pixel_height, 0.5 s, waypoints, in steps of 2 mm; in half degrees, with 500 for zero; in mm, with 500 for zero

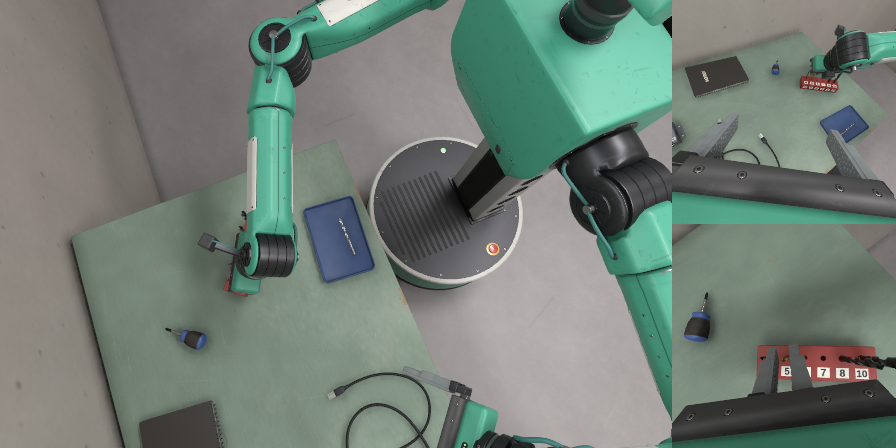R -206 893 140, -49 87 3, 9 1 100, 14. L 95 657 -105, -72 64 28, 34 -2 94, 110. Camera 1820, 1 97 25, 100 -1 0

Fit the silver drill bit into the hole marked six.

R234266469500500500500 L399415582500500500500
